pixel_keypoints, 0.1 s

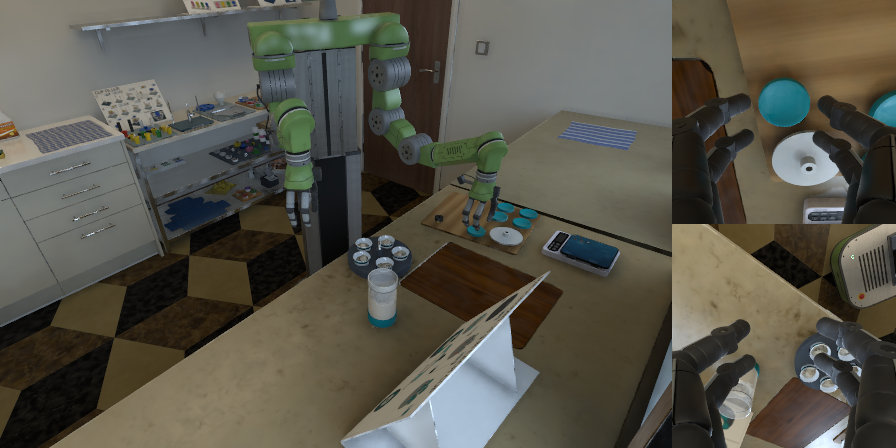R -83 -25 1022, 5 84 54, 16 -54 82, 57, tips 18 -37 146, 18 36 147, -18 36 147, -18 -36 147. L 465 -12 1278, 5 84 54, 72 -40 56, 57, tips 18 37 147, 18 -37 146, -18 -36 146, -18 36 147. Base. Camera 759, -5 -84 -54

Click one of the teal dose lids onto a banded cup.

R463422500464497497471472503t500500500i500500500m500500500r500500500 L644453511645493513632509508t500500500i500500500m500500500r500500500 B500500500
